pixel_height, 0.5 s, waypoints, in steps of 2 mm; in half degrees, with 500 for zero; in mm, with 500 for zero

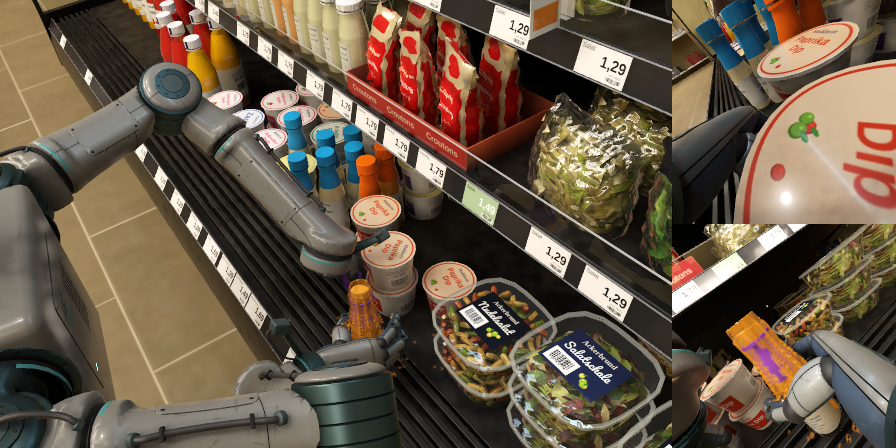R -45 781 690, 28 26 92, 96 0 -29, 51, tips 15 12 122, 21 78 123, 4 79 123, -12 78 119, -28 85 105. L -91 856 866, 21 97 8, 37 0 -93, 29, tips 16 -23 121, 24 -67 123, 6 -67 122, -8 -30 75, -17 -31 67. Camera 1151, -9 64 76, 99 14 0

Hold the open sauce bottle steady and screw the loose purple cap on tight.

R375318185500500500484t500507499i500490500m500490500r500490500l500496501 L350276147500500500484t501479493i498514497m499514496r500502493l502501493
